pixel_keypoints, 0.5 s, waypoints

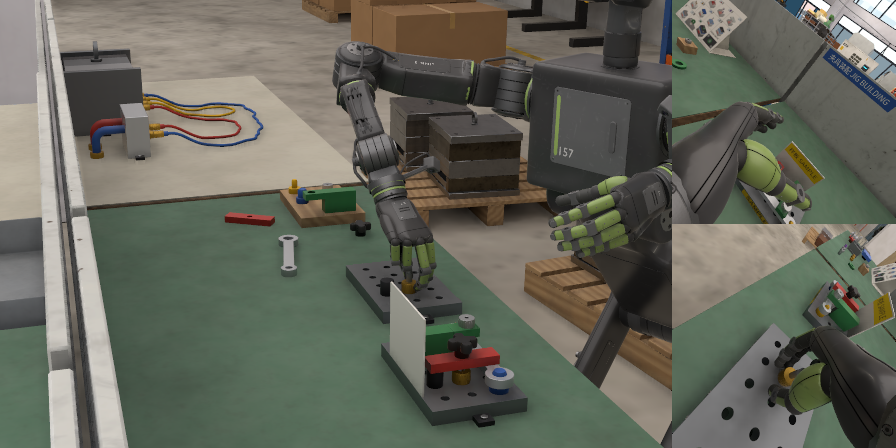R 135 92 1772, 1 94 33, 44 29 -85, 27, tips 16 28 124, 24 66 125, 7 73 126, -10 40 66, -22 39 59. L 308 -15 1397, -91 23 34, 26 -31 91, 96, tips 15 12 123, 21 -106 124, 4 -106 125, -13 -107 122, -28 -104 102. Base. Camera 710, -1 -94 -33

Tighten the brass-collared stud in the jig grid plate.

R571487491563580489577591493t499499500i500499500m499494499r500500500l500500500 L810453499 B500500500
